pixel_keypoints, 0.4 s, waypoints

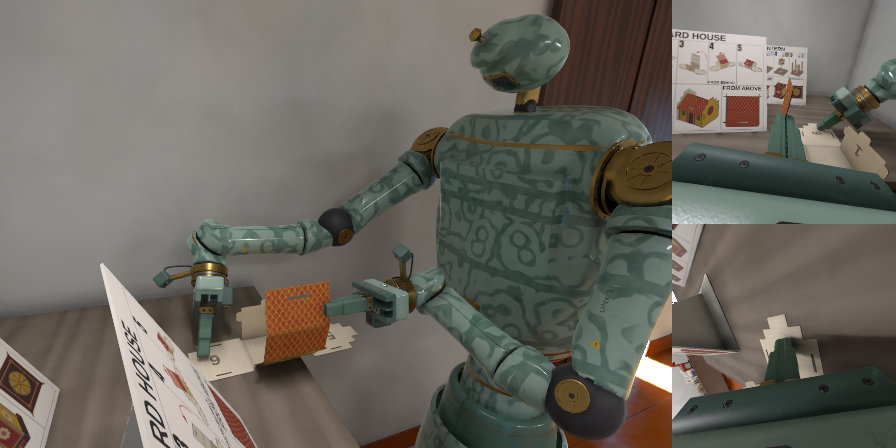R -236 224 687, 7 91 -42, -36 41 84, 0. L -10 139 635, -89 6 -46, -46 -9 88, 0. Base. Camera 1205, 7 -96 -26

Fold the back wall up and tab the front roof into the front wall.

R373592501368688502367690502 L540586550481601550484598559 B500500500
